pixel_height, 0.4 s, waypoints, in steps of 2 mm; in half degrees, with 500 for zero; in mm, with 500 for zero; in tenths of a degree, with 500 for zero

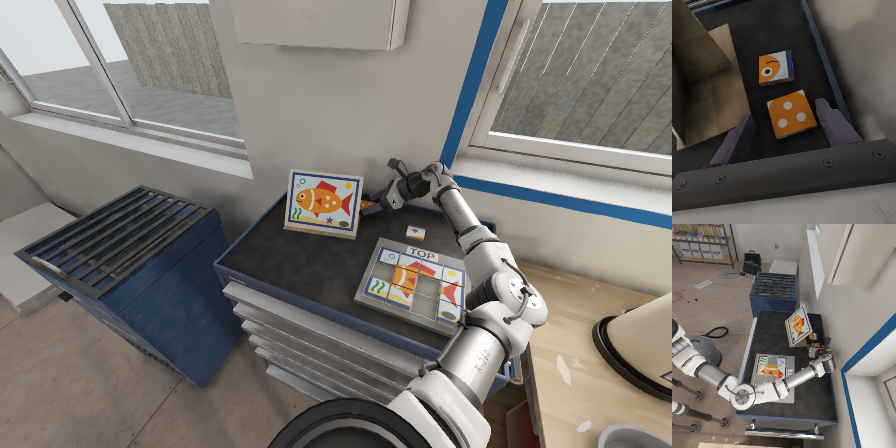R 110 484 647, -71 63 30, 40 1 92, 74. Base. Camera 1468, 0 66 75, 100 0 0

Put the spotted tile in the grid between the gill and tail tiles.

R369203491500500499460 B500500500
